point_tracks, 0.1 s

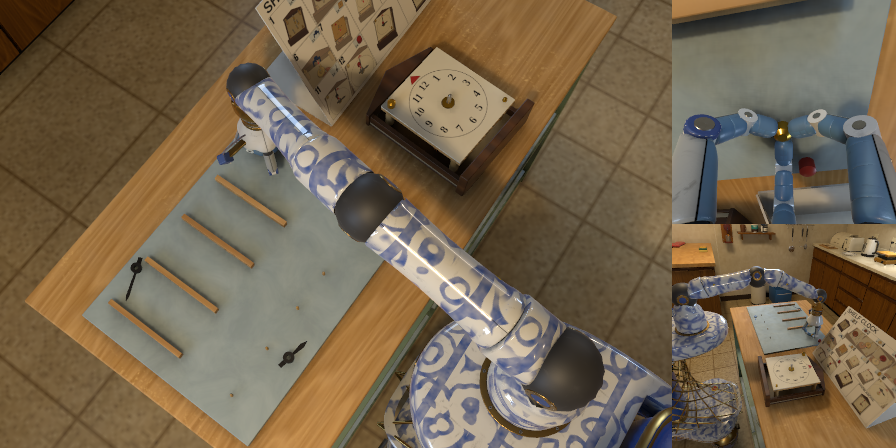R -133 -138 1339, 3 35 94, -28 -90 34, 12, tips 0 -16 132, 11 7 133, -12 7 133. Base. Camera 1213, -3 -36 -93
0: (259.4, 124.0, 1.227)
1: (269.6, 160.5, 1.333)
2: (265.7, 146.4, 1.345)
3: (0.000, -0.016, 0.132)
4: (0.011, 0.007, 0.133)
5: (-0.012, 0.007, 0.133)
base: (0.000, 0.000, 0.000)

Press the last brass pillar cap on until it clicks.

0: (259.4, 124.0, 1.227)
1: (268.9, 157.8, 1.336)
2: (266.4, 149.1, 1.342)
3: (0.000, -0.007, 0.126)
4: (-0.002, 0.000, 0.123)
5: (0.001, 0.000, 0.123)
